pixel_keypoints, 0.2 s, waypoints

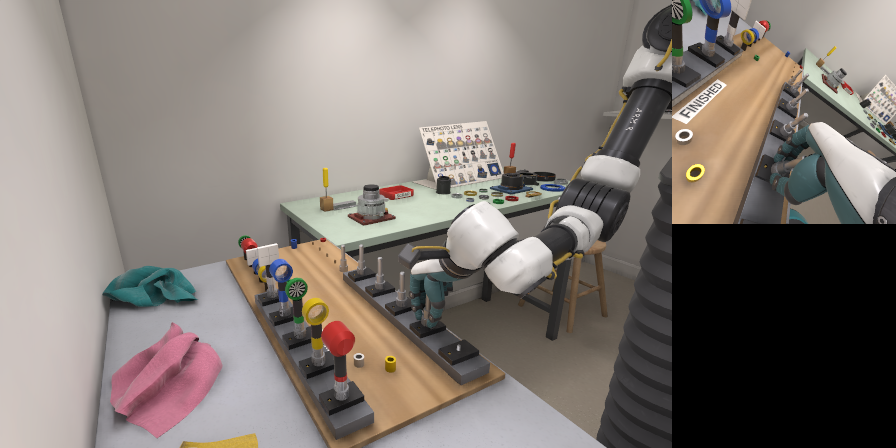R 165 165 699, 4 94 34, -30 -31 90, 14, tips 17 30 124, 24 58 125, 6 59 125, -10 43 56, -22 42 51. Base. Camera 459, -4 -94 -34

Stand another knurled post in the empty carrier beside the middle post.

R594543500600641501581628497t499497500i500503500m501503500r500499500l501498501 B500500500
